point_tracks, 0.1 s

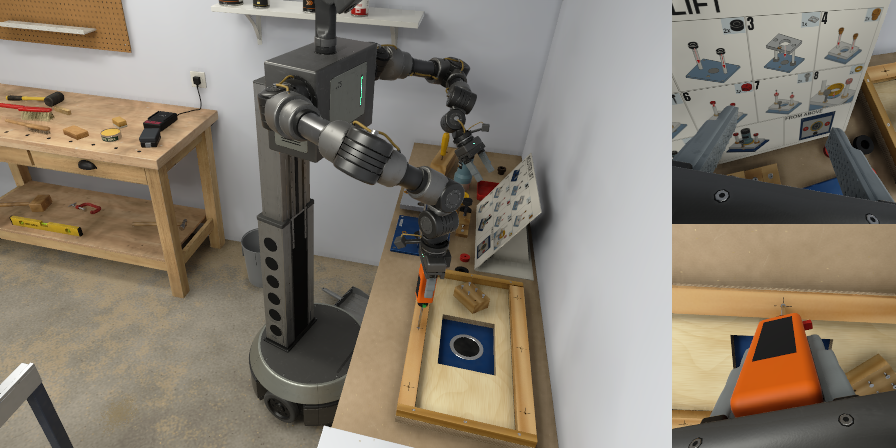R 240 166 1304, -3 83 56, -2 -56 83, 42. L 509 -174 1694, 53 85 4, -63 42 -65, 80. Base. Camera 1064, 2 -82 -56
0: (432.3, 249.6, 1.237)
1: (428.1, 293.8, 1.278)
2: (423.9, 278.2, 1.329)
10: (465.3, 142.3, 1.690)
11: (477.0, 177.4, 1.662)
12: (489.7, 167.0, 1.726)
base: (0.000, 0.000, 0.000)

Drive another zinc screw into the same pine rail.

0: (431.9, 251.9, 1.239)
1: (427.1, 294.5, 1.285)
2: (424.2, 281.3, 1.328)
10: (466.1, 143.0, 1.687)
11: (477.8, 178.3, 1.660)
12: (490.5, 167.8, 1.724)
